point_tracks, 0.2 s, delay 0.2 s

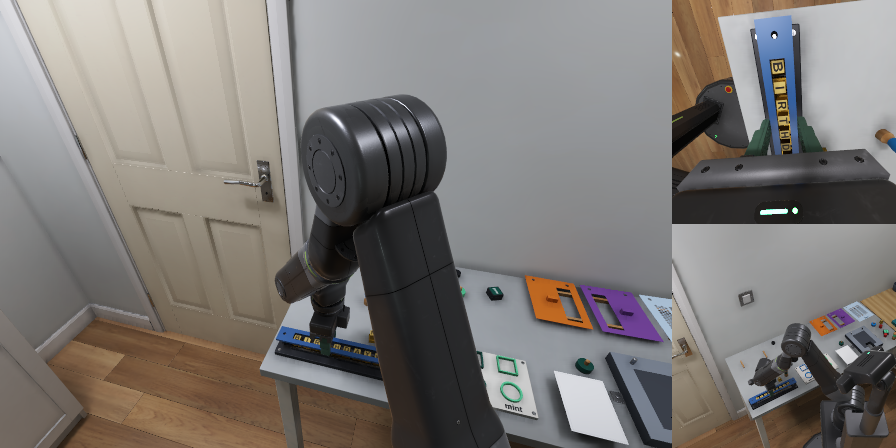R -17 270 761, 0 82 57, 26 -55 80, 37. Base. Camera 1506, 0 -82 -57
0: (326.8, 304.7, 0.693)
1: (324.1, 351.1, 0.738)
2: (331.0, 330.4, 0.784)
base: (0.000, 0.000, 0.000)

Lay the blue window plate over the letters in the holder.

0: (326.9, 308.6, 0.699)
1: (326.6, 347.4, 0.759)
2: (329.0, 340.1, 0.775)
